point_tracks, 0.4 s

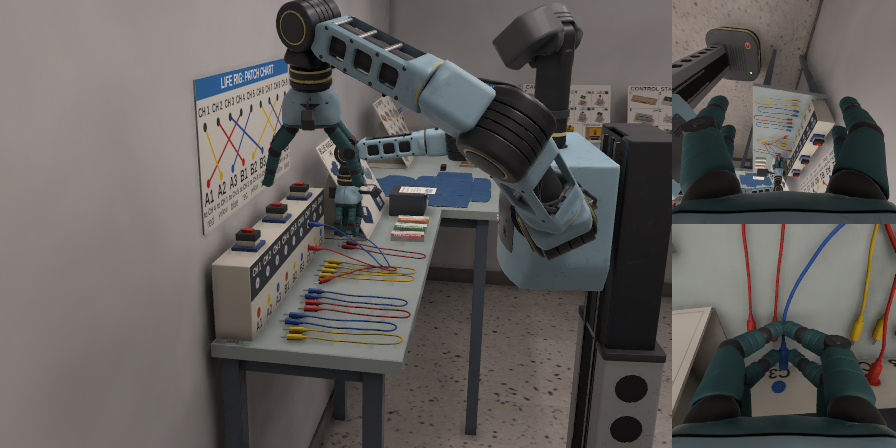R 35 20 1925, 2 96 28, -30 27 -92, 0, tips 19 -6 129, 19 5 128, -19 10 130, -19 -11 130. L -33 -76 1052, 1 88 48, -100 -1 4, 112, tips 19 66 131, 19 -66 131, -19 -66 131, -19 66 131. Base. Camera 638, -1 -96 -29
0: (347.4, 187.6, 1.891)
1: (348.9, 229.5, 1.934)
2: (346.8, 231.5, 1.916)
3: (0.019, -0.006, 0.129)
4: (0.019, 0.005, 0.128)
5: (-0.019, 0.010, 0.130)
6: (-0.019, -0.011, 0.130)
10: (310.3, 94.4, 0.994)
11: (268.6, 172.0, 1.055)
12: (356.9, 172.3, 1.050)
13: (0.019, 0.066, 0.131)
14: (0.019, -0.066, 0.131)
15: (-0.019, -0.066, 0.131)
16: (-0.019, 0.066, 0.131)
base: (0.000, 0.000, 0.000)

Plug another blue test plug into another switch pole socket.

0: (342.9, 187.2, 1.910)
1: (344.0, 228.6, 1.954)
2: (342.5, 230.7, 1.935)
3: (0.019, 0.010, 0.120)
4: (0.019, -0.018, 0.114)
5: (-0.019, -0.018, 0.113)
6: (-0.019, 0.017, 0.113)
10: (310.2, 94.4, 0.995)
11: (268.6, 171.9, 1.055)
12: (356.8, 172.2, 1.050)
